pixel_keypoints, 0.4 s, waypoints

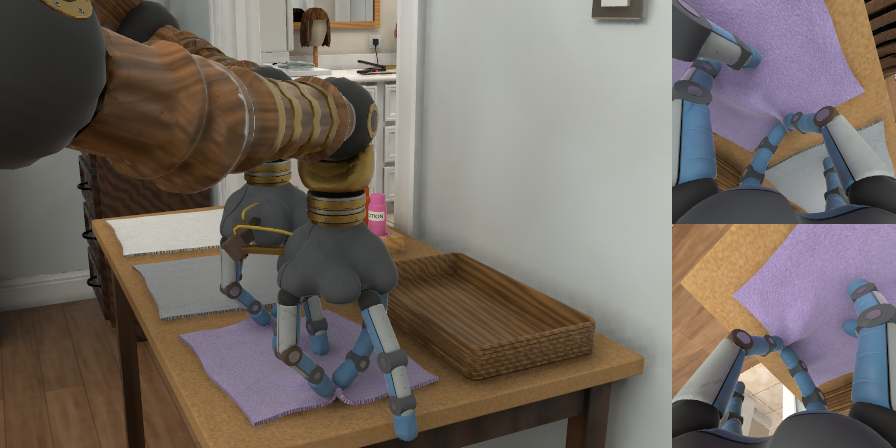R 0 168 810, 0 96 27, 82 -16 55, 1, tips 0 -15 176, 116 0 177, 0 6 173, -116 0 176. L -86 119 995, 0 96 27, -82 16 -55, 2, tips 0 13 175, 116 0 177, 0 -9 174, -116 0 177. Base. Camera 408, 0 -96 -27

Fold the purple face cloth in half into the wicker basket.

R499556496492716498505710495t500509495i500500500m500490494r500500500 L433488497429620498441616496t500494496i500500500m500509494r500500500 B500500500
